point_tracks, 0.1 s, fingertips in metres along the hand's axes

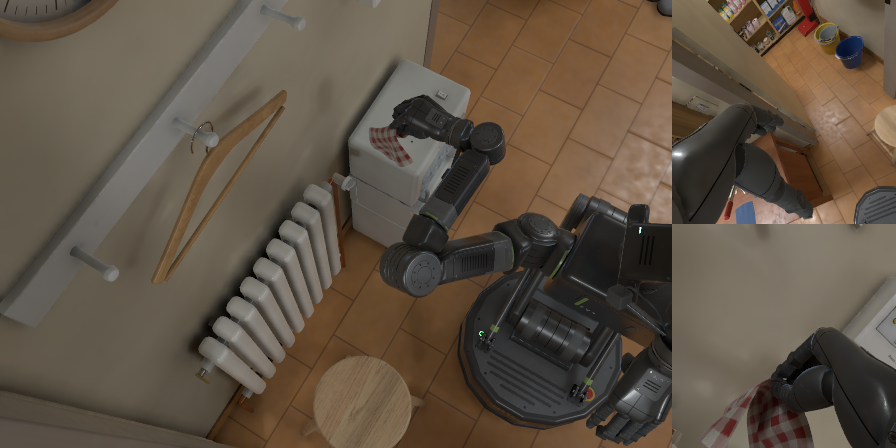R 133 -220 1456, -50 -3 87, -68 -60 -42, 0, tips 15 38 124, 21 49 125, 2 46 125, -13 47 122, -28 49 109. L 426 258 1010, 9 29 95, 52 -83 20, 96, tips 15 12 123, 21 -106 124, 4 -106 125, -13 -107 122, -28 -104 102. Camera 2447, -5 -36 -93
0: (428.8, 118.1, 1.352)
1: (398.0, 126.7, 1.460)
2: (392.2, 120.7, 1.452)
3 thumb: (0.015, 0.038, 0.124)
4 index: (0.021, 0.049, 0.125)
5 middle: (0.002, 0.046, 0.125)
6 ring: (-0.013, 0.047, 0.122)
7 little: (-0.028, 0.049, 0.109)
10: (638.6, 386.9, 0.896)
11: (627.4, 357.8, 1.022)
12: (594.7, 424.3, 0.999)
13 thumb: (0.015, 0.012, 0.123)
14 index: (0.021, -0.106, 0.124)
15 middle: (0.004, -0.106, 0.125)
16 ring: (-0.013, -0.107, 0.122)
17 little: (-0.028, -0.104, 0.102)

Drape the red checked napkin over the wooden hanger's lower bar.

0: (426.5, 131.2, 1.308)
1: (388.4, 132.4, 1.407)
2: (383.4, 126.2, 1.396)
3 thumb: (0.018, 0.065, 0.111)
4 index: (0.019, 0.032, 0.117)
5 middle: (0.005, 0.039, 0.121)
10: (638.9, 387.0, 0.896)
11: (627.6, 357.8, 1.022)
12: (595.0, 424.3, 0.999)
